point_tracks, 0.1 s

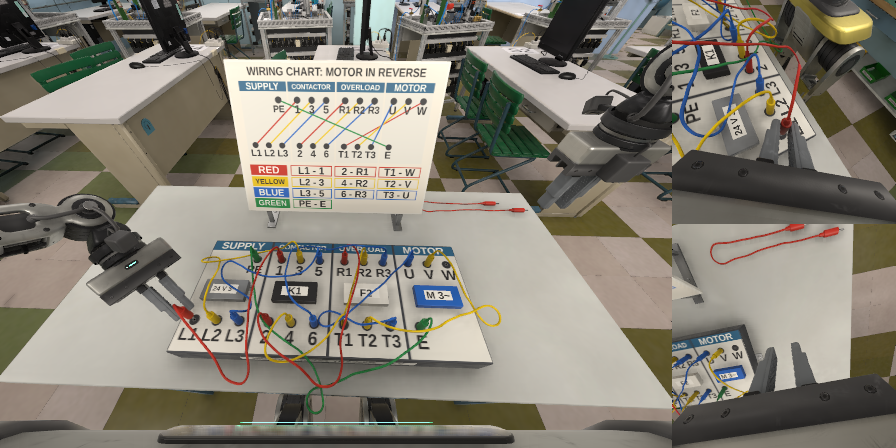R 400 -43 408, 0 64 76, 100 0 0, 21. L -278 152 402, 59 78 21, -62 60 -51, 12. Base. Head 0 50. Camera 500, 0 -64 -77
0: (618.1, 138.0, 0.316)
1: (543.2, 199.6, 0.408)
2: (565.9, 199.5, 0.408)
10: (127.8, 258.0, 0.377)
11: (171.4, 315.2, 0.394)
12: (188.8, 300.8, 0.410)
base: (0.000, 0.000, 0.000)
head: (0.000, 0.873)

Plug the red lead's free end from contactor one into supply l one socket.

0: (618.2, 137.8, 0.316)
1: (543.2, 199.4, 0.408)
2: (565.9, 199.4, 0.408)
10: (127.9, 259.1, 0.376)
11: (173.4, 314.8, 0.396)
12: (187.6, 303.1, 0.410)
head: (-0.003, 0.872)
